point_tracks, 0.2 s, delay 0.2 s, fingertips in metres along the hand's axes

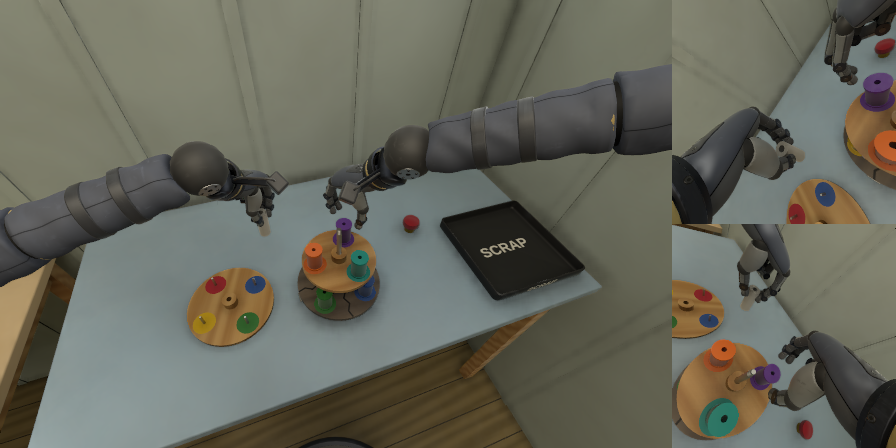R 22 -19 607, 0 67 75, -68 -54 49, 49, tips 15 15 124, 23 79 126, 7 79 125, -10 40 66, -22 39 59. L -153 -18 621, 0 67 74, -17 73 -66, 14, tips 15 -31 124, 24 -58 125, 7 -62 125, -10 -43 56, -22 -41 51. Base. Head 0 48. Camera 630, 0 -67 -74
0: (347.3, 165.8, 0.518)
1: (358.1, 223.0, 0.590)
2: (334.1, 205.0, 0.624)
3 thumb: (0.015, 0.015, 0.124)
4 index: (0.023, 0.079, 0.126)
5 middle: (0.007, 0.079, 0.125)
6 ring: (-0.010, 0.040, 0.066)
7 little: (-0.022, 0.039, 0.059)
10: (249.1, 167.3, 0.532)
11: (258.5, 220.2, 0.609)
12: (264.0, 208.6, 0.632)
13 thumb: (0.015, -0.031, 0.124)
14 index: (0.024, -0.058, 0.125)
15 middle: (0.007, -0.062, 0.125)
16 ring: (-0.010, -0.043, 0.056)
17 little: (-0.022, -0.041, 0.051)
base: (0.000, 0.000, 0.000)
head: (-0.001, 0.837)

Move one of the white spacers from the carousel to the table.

0: (344.5, 181.3, 0.540)
1: (355.1, 234.7, 0.613)
2: (332.0, 216.7, 0.647)
3 thumb: (0.015, 0.014, 0.124)
7 little: (-0.021, 0.039, 0.060)
10: (219.2, 179.9, 0.594)
11: (232.5, 224.1, 0.676)
12: (236.0, 217.7, 0.689)
13 thumb: (0.016, -0.051, 0.117)
14 index: (0.022, -0.049, 0.122)
15 middle: (0.006, -0.051, 0.120)
17 little: (-0.021, -0.041, 0.051)
